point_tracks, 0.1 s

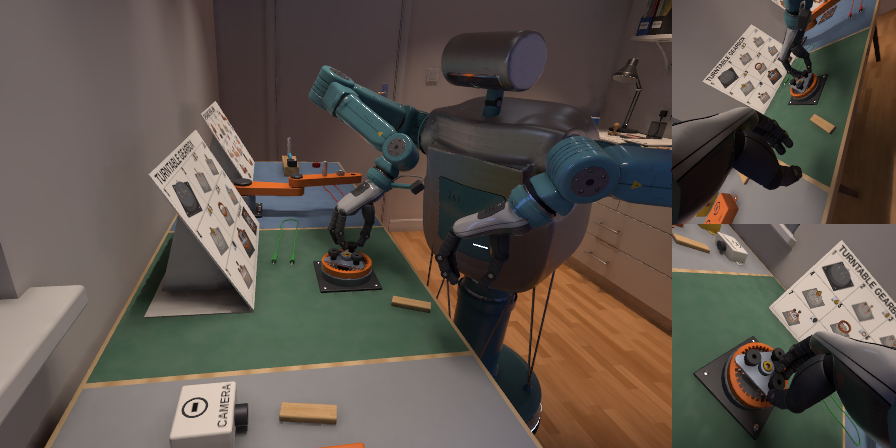R 36 40 870, -5 92 38, -95 7 -30, 25, tips 15 26 124, 23 66 125, 6 66 125. L 212 85 620, -4 92 38, 91 20 -38, 29, tips 15 -25 124, 24 -69 125, 6 -68 125. Base. Camera 440, 5 -92 -38
0: (354.8, 189.6, 0.824)
1: (360.4, 240.1, 0.877)
2: (341.5, 241.9, 0.863)
3: (0.015, 0.026, 0.124)
4: (0.023, 0.066, 0.125)
5: (0.006, 0.066, 0.125)
10: (482.5, 205.5, 0.574)
11: (484.3, 280.3, 0.611)
12: (452.7, 272.7, 0.629)
13: (0.015, -0.025, 0.124)
14: (0.024, -0.069, 0.125)
15: (0.006, -0.068, 0.125)
base: (0.000, 0.000, 0.000)

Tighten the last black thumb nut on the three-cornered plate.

0: (354.8, 189.6, 0.824)
1: (357.5, 238.2, 0.885)
2: (344.3, 243.9, 0.854)
4: (0.023, 0.067, 0.125)
5: (0.006, 0.067, 0.125)
10: (482.3, 205.4, 0.574)
11: (484.3, 280.3, 0.611)
12: (452.5, 272.7, 0.629)
14: (0.024, -0.068, 0.125)
